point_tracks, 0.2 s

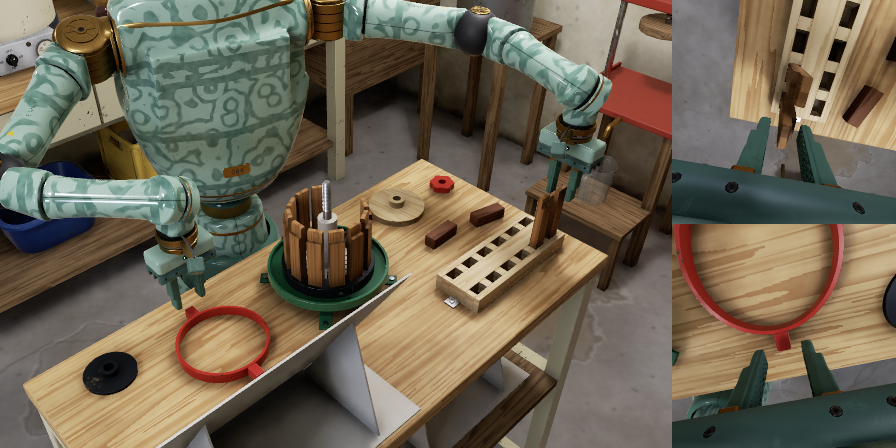R -262 127 1244, 1 79 61, -73 42 -54, 38. L 431 -65 1343, 1 79 61, -68 -45 58, 30. Base. Camera 921, -1 -79 -61
0: (177.5, 242.1, 1.170)
1: (200.8, 286.8, 1.259)
2: (173.4, 302.4, 1.228)
10: (572.6, 134.8, 1.270)
11: (548.8, 183.8, 1.358)
12: (571.4, 194.7, 1.329)
base: (0.000, 0.000, 0.000)

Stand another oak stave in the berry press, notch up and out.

0: (177.4, 242.1, 1.170)
1: (200.7, 286.9, 1.259)
2: (173.3, 302.4, 1.228)
10: (572.7, 134.7, 1.269)
11: (555.6, 187.0, 1.348)
12: (564.6, 191.3, 1.337)
